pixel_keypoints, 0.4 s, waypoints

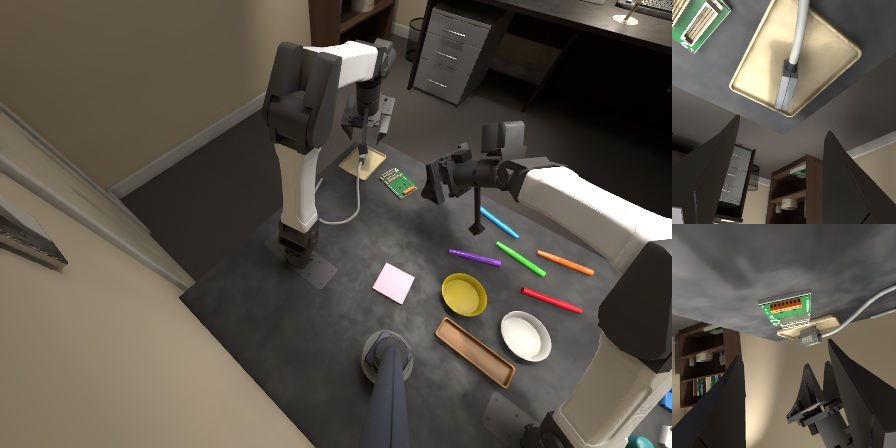R 257 -91 692, -43 -18 88, -82 48 -31, 75. L 81 -244 778, 10 20 97, -96 -23 15, 75. Camera 631, 0 -53 -85

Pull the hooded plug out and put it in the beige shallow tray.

R639451500611434500585458500 L527336495511368495543377495
